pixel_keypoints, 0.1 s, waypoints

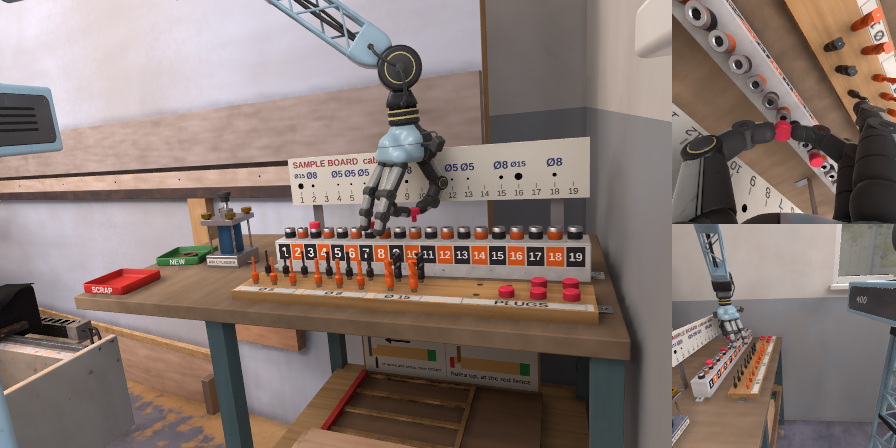R 154 -20 962, 13 97 21, -89 21 -41, 16, tips 0 -22 157, 30 99 175, 0 17 159, -30 94 176. Base. Camera 311, -10 -97 -20

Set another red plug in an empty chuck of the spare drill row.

R571397500581485497571488503t500514493i500500500m500475486r500500500 B500500500
